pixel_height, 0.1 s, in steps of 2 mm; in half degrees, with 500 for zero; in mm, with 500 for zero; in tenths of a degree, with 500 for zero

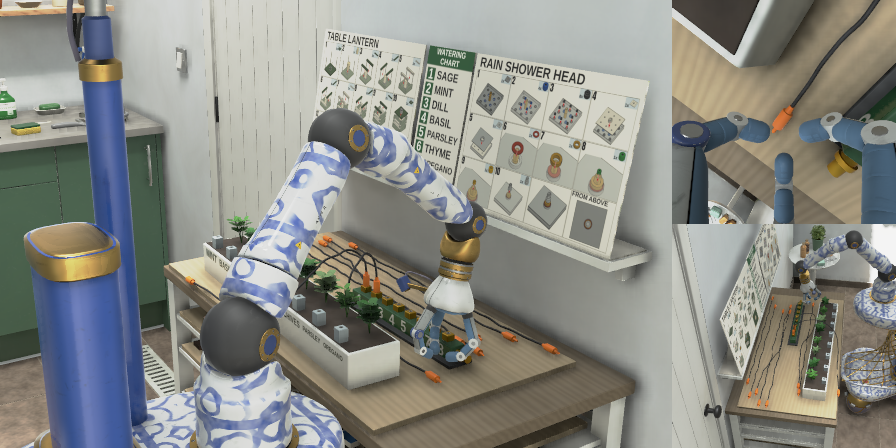R 179 720 1425, -19 96 -20, 80 27 54, 30, tips 0 -23 133, 20 12 132, -20 11 132. Base. Camera 1623, 0 31 95, 100 0 0

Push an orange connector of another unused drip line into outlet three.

R436357451500500500499t500500500i500500500m499500500
